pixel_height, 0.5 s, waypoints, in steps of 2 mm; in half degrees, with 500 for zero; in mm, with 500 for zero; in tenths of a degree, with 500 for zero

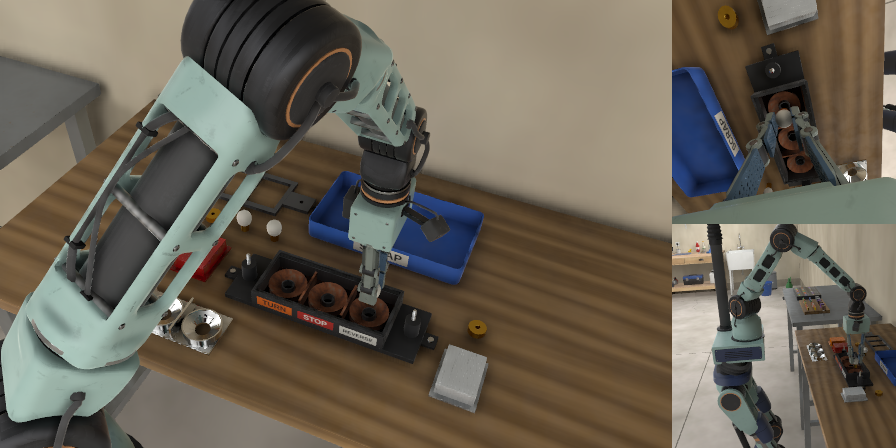R 84 711 634, 0 100 1, -39 1 -92, 23. Base. Camera 1660, 3 68 73, 100 -4 0

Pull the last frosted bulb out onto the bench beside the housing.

R355302493500500500477 B500500500
